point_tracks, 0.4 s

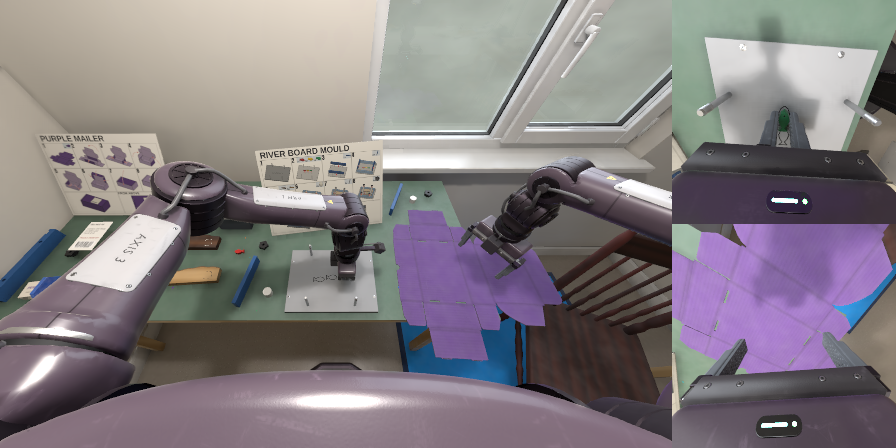R 405 95 628, 0 61 79, 53 67 -52, 110. L 30 156 704, 0 61 79, -2 79 -61, 15. Base. Head 0 52. Camera 688, 0 -61 -79
0: (505.4, 231.9, 0.533)
1: (460.6, 240.3, 0.661)
2: (501.0, 275.1, 0.594)
10: (345.8, 253.3, 0.609)
11: (344.5, 277.8, 0.693)
12: (344.4, 267.5, 0.715)
base: (0.000, 0.000, 0.000)
head: (0.001, 0.909)

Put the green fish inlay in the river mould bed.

0: (505.2, 231.9, 0.533)
1: (460.5, 240.3, 0.661)
2: (500.9, 275.0, 0.594)
10: (345.6, 254.7, 0.617)
11: (344.3, 278.3, 0.702)
12: (344.3, 268.9, 0.722)
